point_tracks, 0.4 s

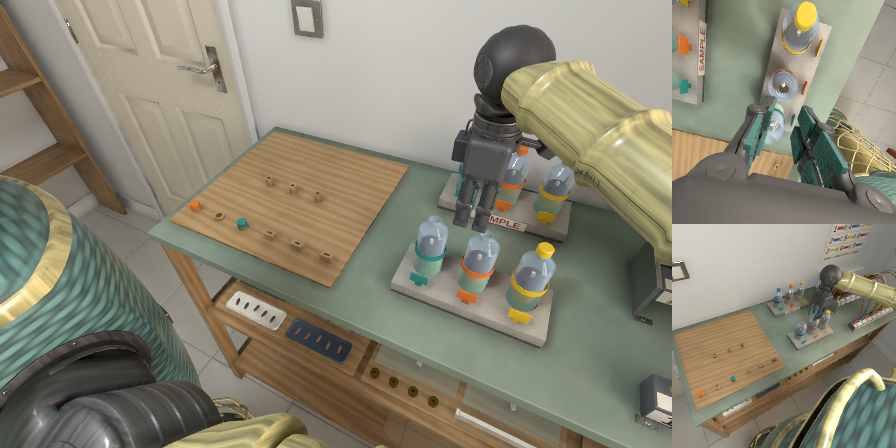R 224 -21 599, 6 72 69, -47 63 -61, 31. Camera 627, -5 -71 -70
0: (490.7, 145.9, 0.516)
1: (477.3, 200.4, 0.615)
2: (469.5, 219.9, 0.583)

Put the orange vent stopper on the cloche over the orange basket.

0: (418.8, 141.7, 0.557)
1: (417.0, 192.6, 0.657)
2: (406.0, 211.6, 0.624)
